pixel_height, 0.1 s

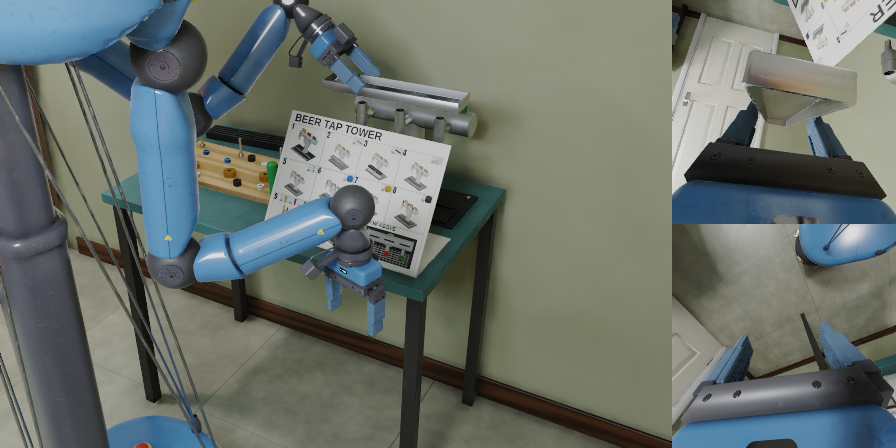R 29 843 1123, 2 100 1, -69 1 73, 94. L 57 540 1523, 68 64 -35, 45 0 89, 67. Base. Camera 969, 0 50 86, 100 1 0

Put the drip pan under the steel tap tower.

R354311127499500500500 L364077428499500499490 B522529497
